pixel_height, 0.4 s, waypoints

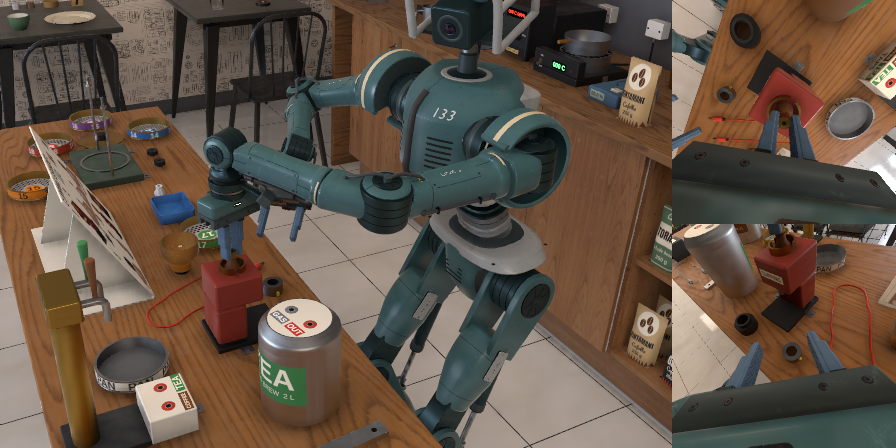R -114 807 1410, -19 58 -79, -97 1 24, 62. L -186 743 1231, -1 100 0, -68 0 -73, 16. Base. Camera 934, 1 49 87, 100 -1 0

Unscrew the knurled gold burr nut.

R276232127 L230249191499571500510 B500500500
